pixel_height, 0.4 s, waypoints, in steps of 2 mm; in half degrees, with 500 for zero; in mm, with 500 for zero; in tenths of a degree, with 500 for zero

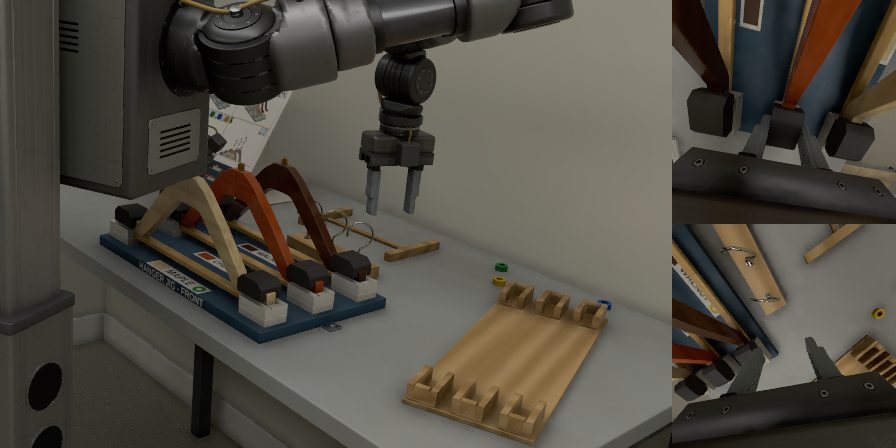R 125 396 1356, 0 100 0, 91 0 41, 58. L -240 470 1495, 0 100 0, -75 0 -66, 37. Base. Camera 1359, 3 30 95, 100 -9 0

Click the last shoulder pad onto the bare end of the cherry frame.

R390205481 L177210440500500500463
